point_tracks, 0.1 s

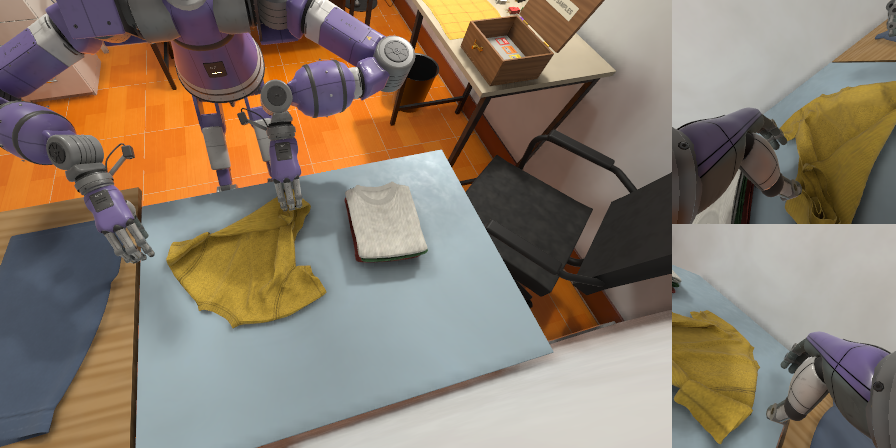R -423 42 694, 18 72 67, 51 51 -69, 60, tips 15 9 125, 21 84 125, 4 84 125, -13 84 121. L -125 -71 775, 1 64 77, -20 -75 63, 59, tips 15 -10 124, 21 -84 125, 4 -84 125, -13 -85 122. Base. Camera 758, 4 -48 -88
0: (107.8, 200.1, 0.614)
1: (142.2, 232.4, 0.722)
2: (145.4, 252.5, 0.666)
3: (0.015, 0.009, 0.125)
4: (0.021, 0.084, 0.125)
5: (0.004, 0.084, 0.125)
6: (-0.013, 0.084, 0.121)
10: (277.1, 155.0, 0.683)
11: (282.9, 183.5, 0.800)
12: (286.0, 205.7, 0.750)
13: (0.015, -0.010, 0.124)
14: (0.021, -0.084, 0.125)
15: (0.004, -0.084, 0.125)
16: (-0.013, -0.085, 0.122)
base: (0.000, 0.000, 0.000)

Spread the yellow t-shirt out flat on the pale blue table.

0: (106.6, 196.8, 0.597)
1: (141.1, 227.6, 0.708)
2: (141.1, 251.3, 0.654)
5: (0.004, 0.085, 0.125)
6: (-0.013, 0.085, 0.121)
10: (278.5, 159.4, 0.654)
11: (283.5, 185.3, 0.774)
12: (286.1, 210.1, 0.728)
14: (0.021, -0.083, 0.125)
16: (-0.013, -0.084, 0.122)
